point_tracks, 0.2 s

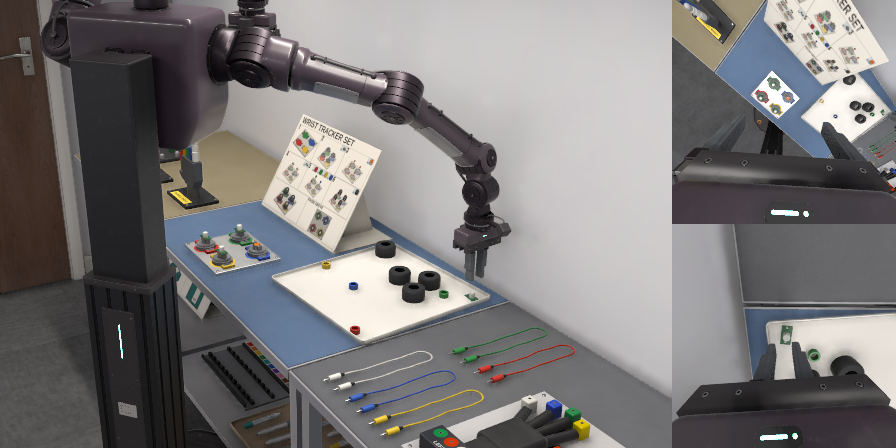R 328 117 2072, 0 92 39, -81 22 -54, 22. L -207 -407 2202, 0 92 38, 94 13 -31, 110. Base. Camera 971, 0 -92 -38
0: (477.2, 225.7, 2.025)
1: (480.3, 270.3, 2.083)
2: (467.3, 274.8, 2.060)
10: (251.0, 12.3, 2.156)
11: (276.4, 62.8, 2.181)
12: (229.3, 58.9, 2.222)
base: (0.000, 0.000, 0.000)

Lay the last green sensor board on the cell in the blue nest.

0: (476.8, 227.1, 2.026)
1: (479.9, 271.6, 2.084)
2: (467.0, 276.2, 2.061)
10: (251.1, 12.3, 2.156)
11: (276.5, 62.8, 2.181)
12: (229.3, 58.9, 2.222)
base: (0.000, 0.000, -0.001)
